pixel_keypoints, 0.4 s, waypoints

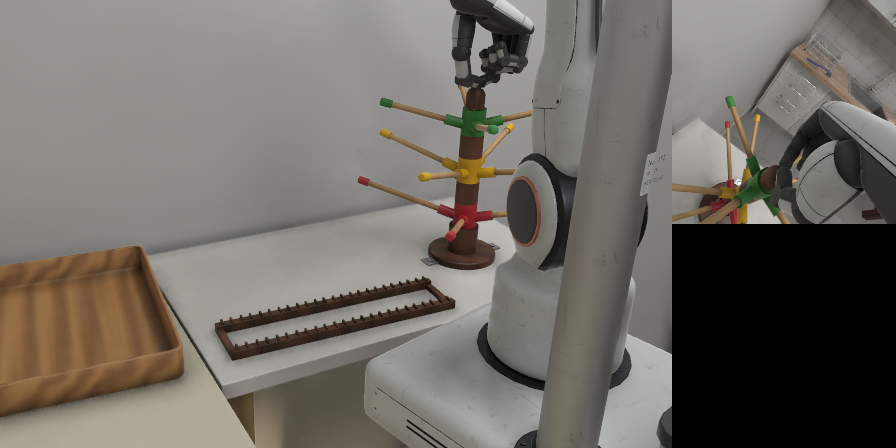R 250 -234 1282, -2 91 41, 84 -21 50, 0, tips 24 58 154, 27 75 156, 9 62 105, -14 57 93, -30 56 84. Base. Camera 617, 2 -92 -40

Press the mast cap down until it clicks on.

R646209498635315498644313498t503519489i504480489m500500492r500500493l501501493 B500500500
